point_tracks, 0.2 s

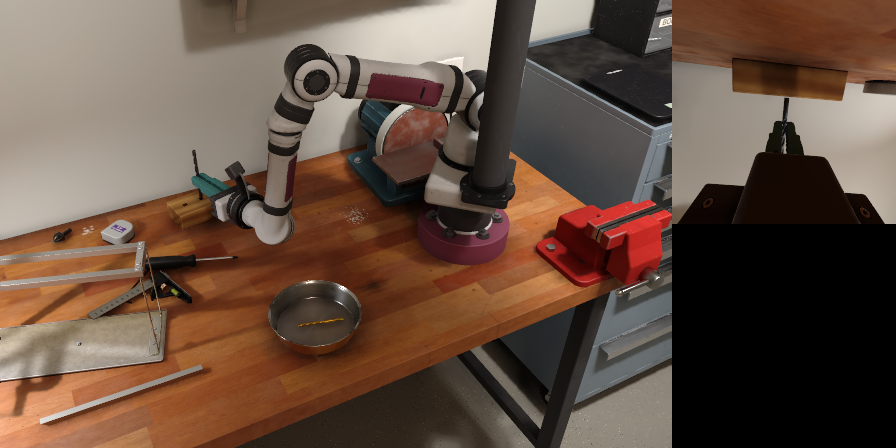R -265 -86 1297, -66 -37 65, -75 40 -53, 6. Camera 791, -1 -80 -60
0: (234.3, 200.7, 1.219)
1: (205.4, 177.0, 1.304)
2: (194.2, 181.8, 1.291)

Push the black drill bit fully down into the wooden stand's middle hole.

0: (234.6, 203.3, 1.223)
1: (204.6, 180.0, 1.306)
2: (195.9, 183.8, 1.296)
